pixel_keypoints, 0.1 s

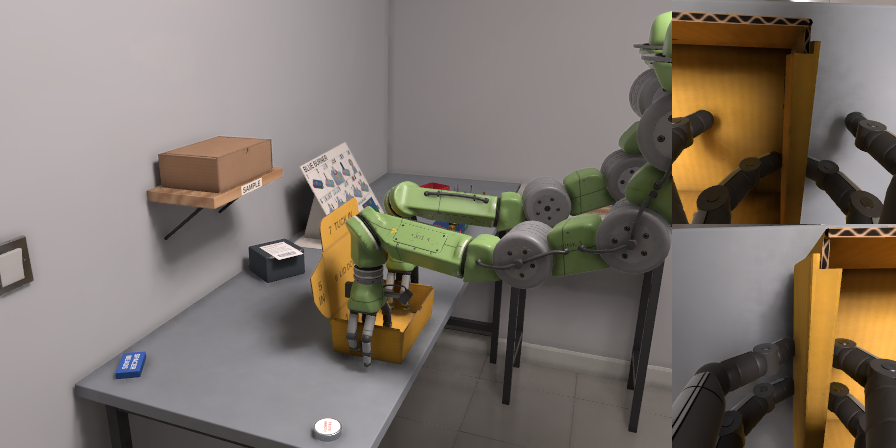R 161 187 1469, 2 95 31, -40 29 -87, 4, tips 18 3 142, 18 23 144, -18 23 144, -18 3 143. L 67 252 1265, 2 95 31, -40 29 -87, 101, tips 19 55 147, 18 -62 144, -18 -8 145, -18 15 143. Base. Camera 1525, -2 -95 -31

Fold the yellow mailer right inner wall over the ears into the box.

R566544497567611499563618495t500499500i500501500m500501500r500499500 L531600500524694512538664489t500483500i500519503m500496501r500507504 B500500500
